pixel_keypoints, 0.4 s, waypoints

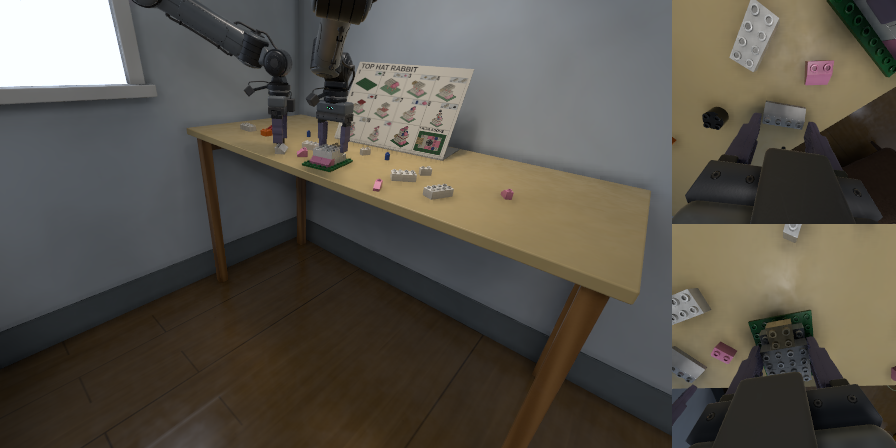R -8 -228 958, -5 89 45, 85 28 -45, 62. L -175 -274 1031, -5 89 46, -5 46 -89, 63. Base. Camera 1026, 5 -89 -46

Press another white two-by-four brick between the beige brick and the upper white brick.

R497318500486380498506386502 L443309501441375494447364507 B500500500
